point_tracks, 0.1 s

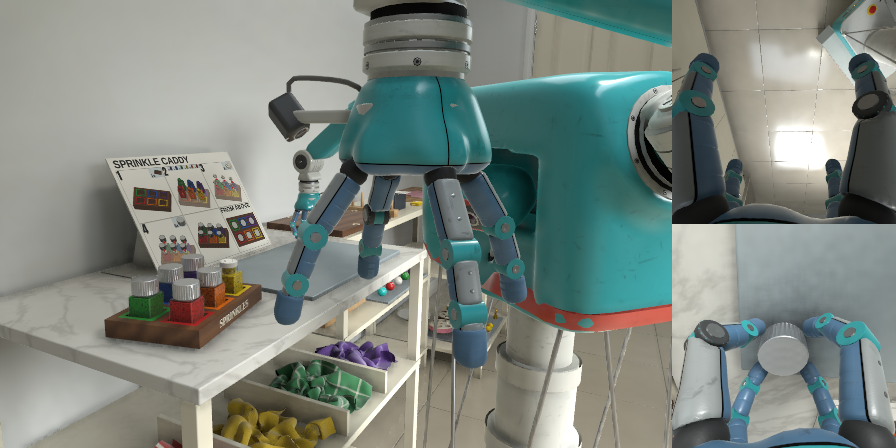R -77 33 1488, 0 98 18, -92 7 -39, 47, tips 0 -30 123, 30 0 123, 0 30 123, -30 0 123. L 43 43 311, -1 98 18, -27 -18 95, 126, tips 0 73 123, 73 0 123, 0 -73 123, -73 0 123. Base. Camera 335, 1 -98 -18
0: (308.0, 193.2, 1.467)
1: (319.3, 233.5, 1.501)
2: (297.6, 235.3, 1.475)
3: (0.000, -0.030, 0.123)
4: (0.030, 0.000, 0.123)
5: (0.000, 0.030, 0.123)
6: (-0.030, 0.000, 0.123)
10: (414.1, 89.9, 0.289)
11: (367.3, 263.6, 0.380)
12: (469.0, 342.4, 0.242)
13: (0.000, 0.073, 0.123)
14: (0.073, 0.000, 0.123)
15: (0.000, -0.073, 0.123)
16: (-0.073, 0.000, 0.123)
base: (0.000, 0.000, 0.000)

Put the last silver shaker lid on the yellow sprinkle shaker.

0: (308.0, 193.2, 1.467)
1: (318.3, 233.5, 1.500)
2: (298.5, 235.2, 1.476)
3: (0.000, -0.029, 0.123)
4: (0.028, 0.000, 0.123)
5: (0.000, 0.028, 0.123)
6: (-0.029, 0.000, 0.123)
